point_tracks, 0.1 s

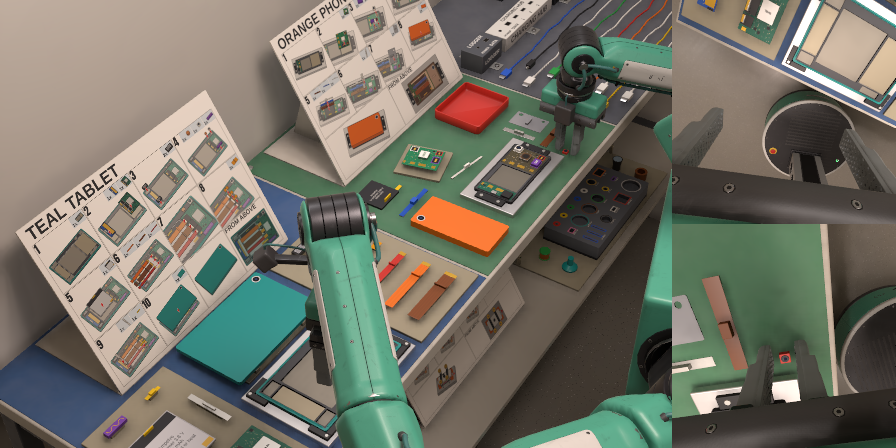R 437 -149 2111, 3 74 67, 82 36 -45, 21. L 6 156 1472, 4 75 66, 34 -63 70, 110. Base. Camera 1318, -4 -75 -66
0: (573.6, 91.7, 2.031)
1: (556.9, 140.6, 2.121)
2: (576.6, 147.7, 2.102)
10: (336.1, 276.3, 1.392)
11: (355.8, 308.1, 1.517)
12: (322.6, 378.0, 1.426)
base: (0.000, 0.000, 0.000)

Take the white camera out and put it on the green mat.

0: (574.0, 88.3, 2.026)
1: (557.1, 137.4, 2.115)
2: (576.9, 144.6, 2.097)
10: (336.2, 276.5, 1.392)
11: (355.9, 308.1, 1.517)
12: (322.7, 378.1, 1.426)
